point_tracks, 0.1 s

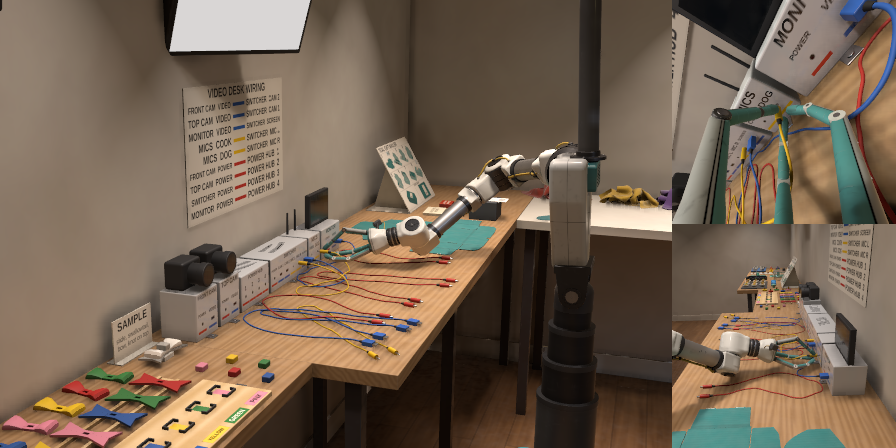R -27 93 2663, -95 24 22, 28 94 19, 12, tips 0 -16 199, 10 5 199, -9 5 199. Base. Camera 717, 0 -98 -22
0: (362.3, 243.2, 2.636)
1: (325.2, 247.3, 2.660)
2: (328.0, 256.6, 2.665)
3: (0.000, -0.016, 0.199)
4: (0.010, 0.005, 0.199)
5: (-0.009, 0.005, 0.199)
base: (0.000, 0.000, 0.000)

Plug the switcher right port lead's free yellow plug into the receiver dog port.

0: (361.3, 243.0, 2.638)
1: (324.3, 247.5, 2.661)
2: (326.9, 255.9, 2.666)
3: (0.000, -0.014, 0.198)
5: (-0.007, 0.001, 0.198)
